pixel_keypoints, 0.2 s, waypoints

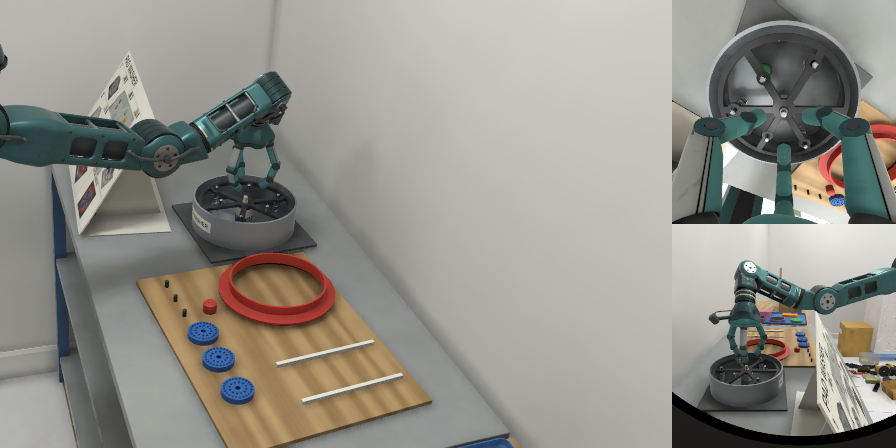R -193 -96 1805, -13 86 49, 48 49 -73, 50, tips 0 -33 153, 29 17 153, -29 17 152. Base. Camera 945, 13 -86 -49

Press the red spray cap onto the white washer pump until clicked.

R417342493406409492418428495t500500500i500500500m500500500 B500500500
